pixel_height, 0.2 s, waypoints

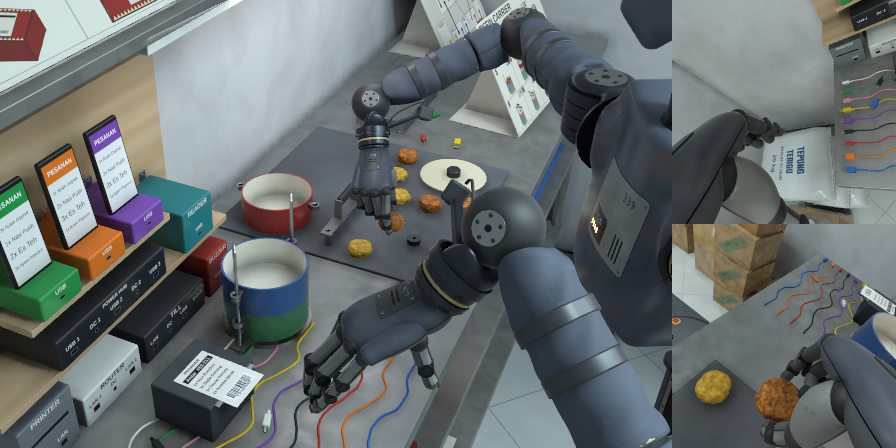R 119 858 1285, 24 97 -5, -20 0 -98, 29, tips 15 16 125, 15 76 126, 6 44 69, -10 41 61, -21 40 55. L 49 598 598, 0 100 0, 100 0 9, 96, tips 15 12 123, 21 -106 124, 4 -106 125, -13 -107 122, -28 -104 102. Base. Camera 973, 1 56 83, 100 -2 0

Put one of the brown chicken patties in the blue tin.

R379205157499493499485t500504500i500496500m500500500r500500500l500499500 L372381375
